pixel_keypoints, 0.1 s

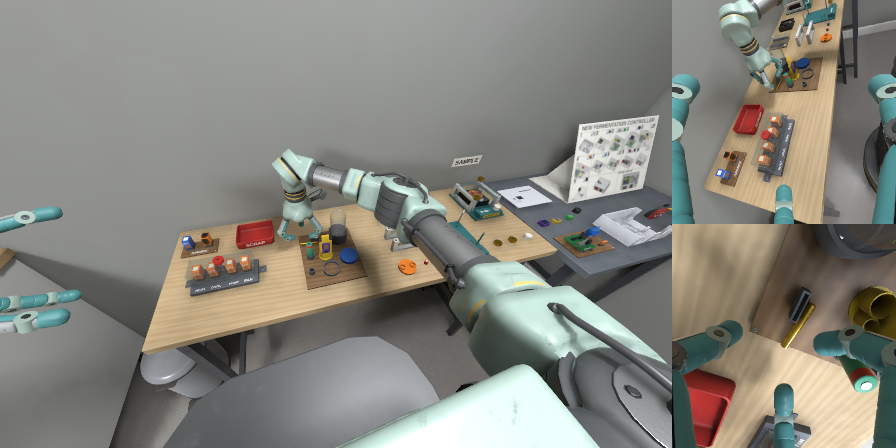R -111 31 724, 0 71 70, 15 69 -71, 61, tips 0 -47 146, 30 17 137, -29 17 136. L -372 68 299, 70 -11 71, 67 45 -59, 142, tips 0 82 147, 71 -41 147, -71 -41 147. Base. Camera 581, 0 -72 -70

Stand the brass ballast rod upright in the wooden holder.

R461472503465505493466525513t500512490i491495495m509495497 L090625500217637500226529500 B500500500
